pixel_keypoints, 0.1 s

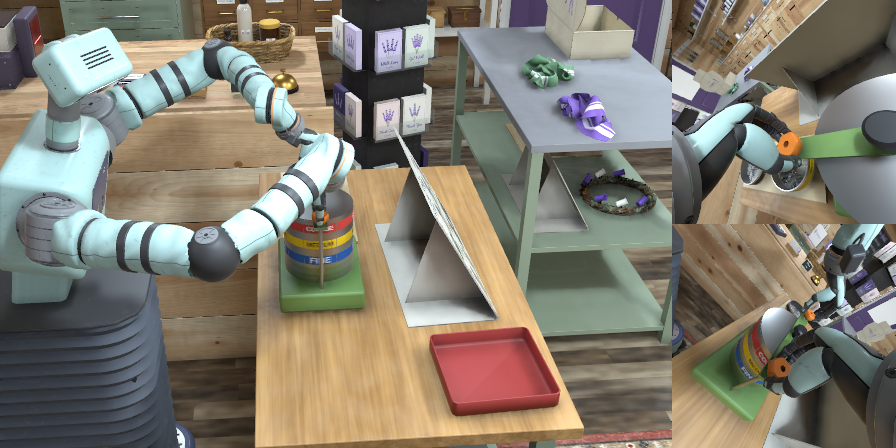R -33 -15 1687, 1 86 51, -11 -51 85, 27, tips 15 19 105, 18 59 105, 3 59 105. L -46 -116 1858, 1 86 51, -79 32 -52, 27, tips 10 -19 104, 18 -59 106, 3 -58 105. Base. Camera 1847, -1 -86 -51

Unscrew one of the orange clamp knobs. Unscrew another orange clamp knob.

R483406501481497499486477502t500500500i500501500m500501500 L477345500468424501490418498t501501500i500499500m500499500 B500500500
